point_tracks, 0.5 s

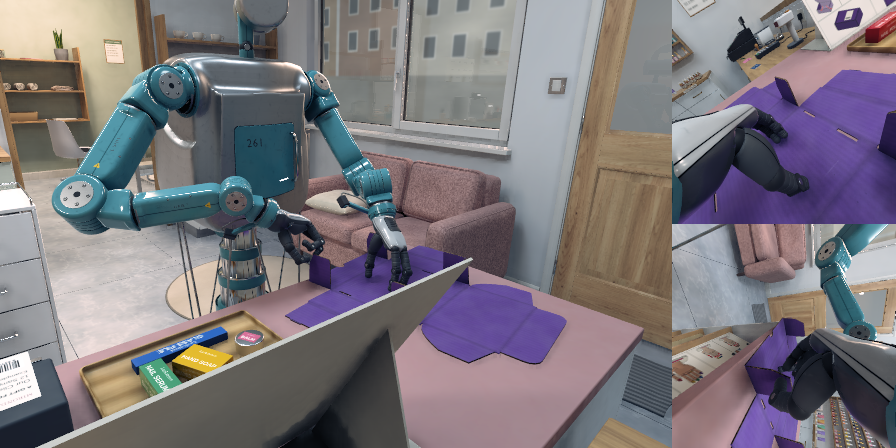R -46 81 943, 53 85 -4, 58 -33 74, 6, tips 17 32 106, 18 62 108, 6 43 74. L 100 120 945, -21 96 16, -58 -26 77, 66, tips 15 -6 125, 21 -87 126, 4 -88 125. Base. Camera 1223, 2 -95 -31
0: (285.2, 213.4, 0.948)
1: (310.2, 262.0, 0.933)
2: (317.4, 257.5, 0.952)
3: (0.017, 0.032, 0.106)
4: (0.018, 0.062, 0.108)
5: (0.006, 0.043, 0.074)
10: (393.1, 225.2, 0.926)
11: (367.8, 271.0, 0.979)
12: (393.6, 284.9, 0.912)
13: (0.015, -0.006, 0.125)
14: (0.021, -0.087, 0.126)
15: (0.004, -0.088, 0.125)
base: (0.000, 0.000, 0.000)

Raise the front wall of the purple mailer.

0: (287.4, 216.3, 0.948)
1: (312.5, 265.0, 0.933)
2: (319.7, 260.3, 0.952)
10: (392.2, 233.0, 0.932)
11: (366.4, 277.6, 0.986)
12: (393.3, 292.9, 0.917)
13: (0.015, -0.004, 0.125)
14: (0.021, -0.089, 0.125)
15: (0.003, -0.091, 0.126)
